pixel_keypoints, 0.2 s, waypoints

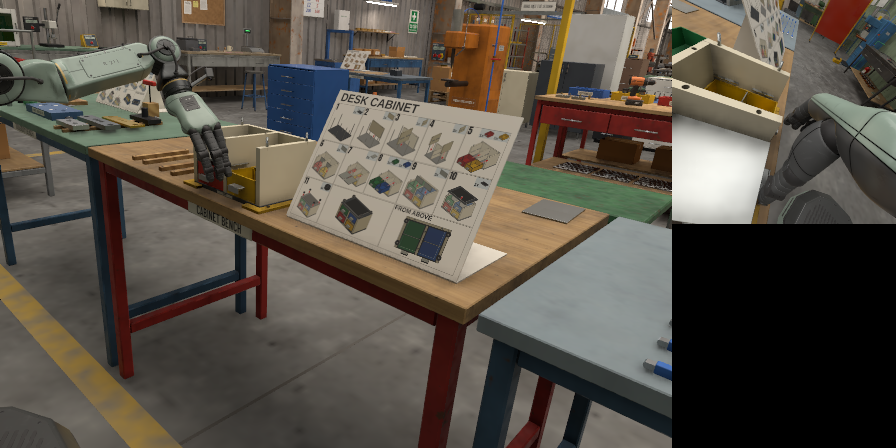R -286 -141 1182, 8 87 48, 58 35 -74, 115, tips 19 -13 147, 27 123 150, 6 126 150, -16 126 145. Base. Camera 1233, 6 -94 -34

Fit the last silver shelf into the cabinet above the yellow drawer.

R361324486361391484383412489t500510501i500496500m500494500r500495500
